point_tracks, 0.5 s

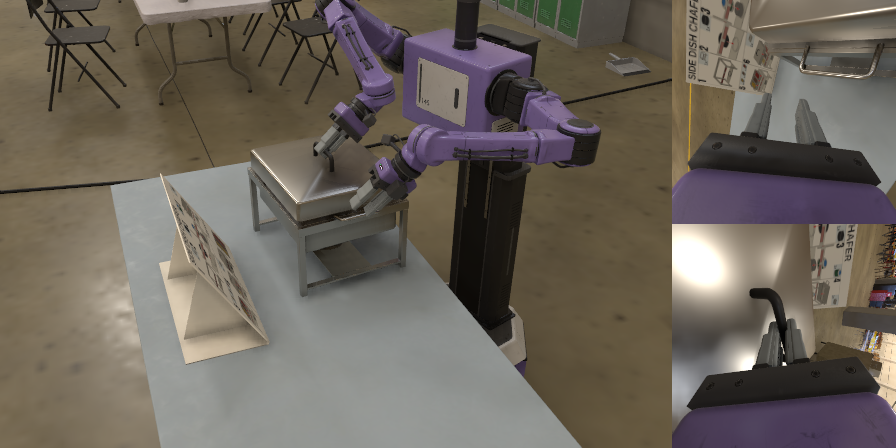R -33 -187 1826, -68 73 7, -60 -50 -62, 11. L 60 -40 1613, -66 61 44, 72 34 61, 36. Base. Camera 1092, -2 -85 -52
0: (354.1, 114.6, 1.817)
1: (325.6, 153.0, 1.836)
2: (318.0, 146.0, 1.816)
10: (399.2, 170.8, 1.560)
11: (370.4, 209.4, 1.629)
12: (353.2, 200.7, 1.596)
base: (0.000, 0.000, 0.000)

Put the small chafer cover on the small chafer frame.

0: (354.2, 116.4, 1.821)
1: (324.4, 153.4, 1.835)
2: (319.6, 149.0, 1.823)
10: (399.5, 170.7, 1.560)
11: (370.6, 209.1, 1.630)
12: (353.4, 200.4, 1.596)
